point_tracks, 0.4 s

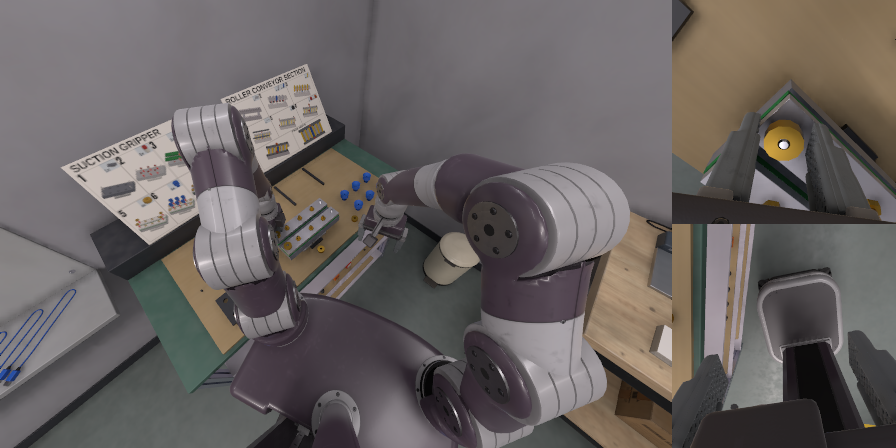R 124 50 648, 0 56 83, 92 32 -21, 94. L -208 36 780, 0 56 83, 17 -81 55, 36. Base. Camera 1629, 0 -55 -83
0: (385.5, 216.1, 0.549)
1: (359.1, 233.8, 0.661)
2: (397.1, 247.0, 0.636)
10: (266.8, 212.6, 0.681)
11: (277.9, 226.7, 0.795)
12: (272.8, 240.3, 0.764)
base: (0.000, 0.000, 0.000)

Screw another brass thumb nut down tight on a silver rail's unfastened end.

0: (385.5, 216.2, 0.549)
1: (359.1, 233.8, 0.660)
2: (397.1, 247.0, 0.636)
10: (265.7, 209.2, 0.667)
11: (277.2, 224.1, 0.782)
12: (271.9, 237.8, 0.750)
